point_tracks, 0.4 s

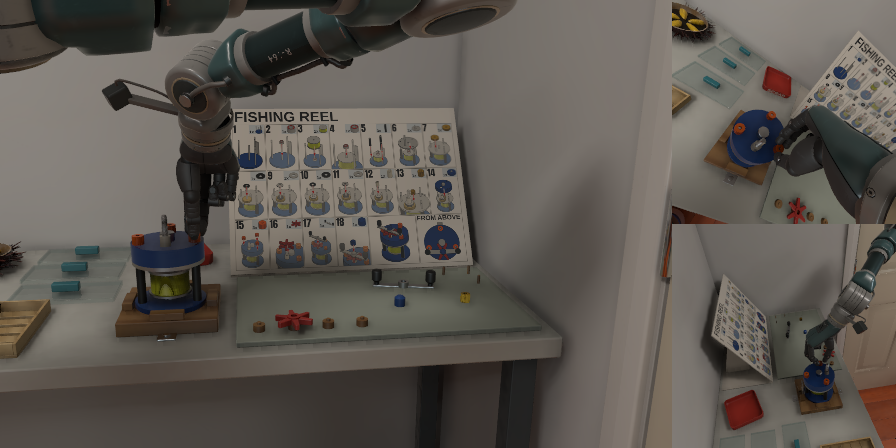R -193 3 867, -9 98 20, -12 -21 97, 11, tips 13 33 124, 21 58 126, 5 59 126, -10 40 66, -21 39 59. Base. Camera 361, 1 -97 -26
0: (196.5, 136.4, 0.843)
1: (191.6, 227.7, 0.853)
2: (193.7, 222.9, 0.882)
3: (0.013, 0.033, 0.124)
4: (0.021, 0.058, 0.126)
5: (0.005, 0.059, 0.126)
6: (-0.010, 0.040, 0.066)
7: (-0.021, 0.039, 0.059)
base: (0.000, 0.000, 0.000)

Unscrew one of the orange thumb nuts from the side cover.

0: (196.8, 132.8, 0.842)
1: (193.4, 223.4, 0.857)
2: (191.5, 220.1, 0.876)
3: (0.013, 0.037, 0.125)
4: (0.021, 0.053, 0.124)
5: (0.003, 0.052, 0.125)
